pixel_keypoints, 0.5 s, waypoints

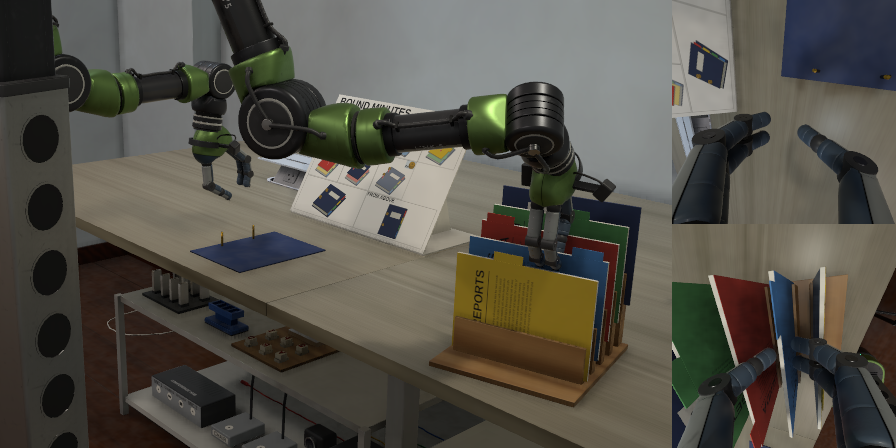R 309 43 1286, 8 90 42, -56 39 -73, 16, tips 0 -17 146, 12 16 146, -12 16 146. L -216 -80 1918, 35 75 56, -65 63 -42, 29, tips 0 24 145, 12 -23 147, -12 -23 147. Base. Camera 565, 2 -96 -28

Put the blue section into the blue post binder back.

R716428502717539497711550504t500507500i500495500m500495500 L374375500389454499407431501t500500500i500501500m500501500 B500500500
